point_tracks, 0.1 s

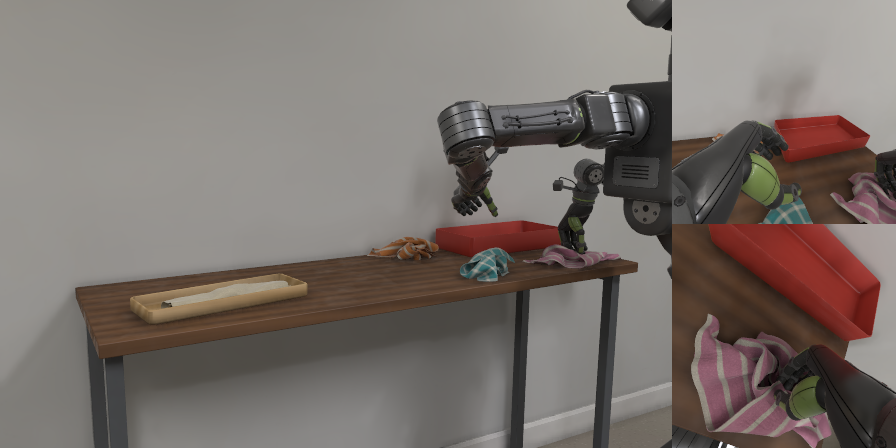R 672 77 1745, 16 95 -25, -34 29 89, 6, tips 15 39 123, 21 59 125, 4 60 124, -13 58 122, -27 59 109. L 387 -41 1630, 57 62 55, 47 31 -83, 51, tips 15 -14 124, 21 -80 125, 4 -80 125, -13 -80 122, -28 -82 109. Base. Camera 376, 0 -99 -16
0: (565.4, 209.9, 1.775)
1: (579.7, 249.6, 1.734)
2: (573.4, 252.0, 1.757)
3: (0.015, 0.039, 0.123)
4: (0.021, 0.059, 0.125)
5: (0.004, 0.060, 0.124)
6: (-0.013, 0.058, 0.122)
7: (-0.027, 0.059, 0.109)
10: (463.1, 177.0, 1.564)
11: (493.3, 211.3, 1.600)
12: (475.2, 203.4, 1.659)
13: (0.015, -0.014, 0.124)
14: (0.021, -0.080, 0.125)
15: (0.004, -0.080, 0.125)
16: (-0.013, -0.080, 0.122)
17: (-0.028, -0.082, 0.109)
base: (0.000, 0.000, 0.000)

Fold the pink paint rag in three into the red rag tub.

0: (565.4, 209.9, 1.775)
1: (579.5, 249.7, 1.734)
2: (573.5, 251.9, 1.756)
3: (0.015, 0.040, 0.123)
4: (0.021, 0.057, 0.125)
5: (0.004, 0.058, 0.125)
6: (-0.013, 0.055, 0.122)
7: (-0.027, 0.058, 0.109)
10: (463.2, 176.9, 1.564)
11: (493.3, 211.3, 1.600)
12: (475.2, 203.4, 1.659)
13: (0.014, -0.014, 0.124)
14: (0.022, -0.080, 0.126)
16: (-0.012, -0.080, 0.122)
17: (-0.027, -0.081, 0.109)
